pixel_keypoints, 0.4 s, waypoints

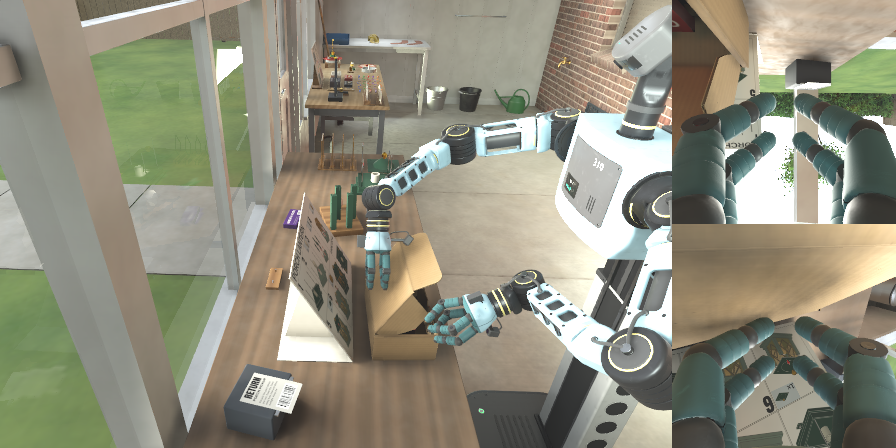R 106 152 1118, -2 100 0, 1 0 -100, 15, tips 18 -15 131, 19 16 131, -19 16 131, -19 -16 131. L 223 234 976, -89 42 20, 5 51 -86, 13, tips 18 15 130, 19 -14 130, -19 -14 131, -19 15 131. Base. Camera 864, 2 -86 -51

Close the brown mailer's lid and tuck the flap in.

R545521504542588507544592500t501497501i500499499m500499500r500500500 L617564443586635453582620463t500500500i500499500m500499500 B500500500
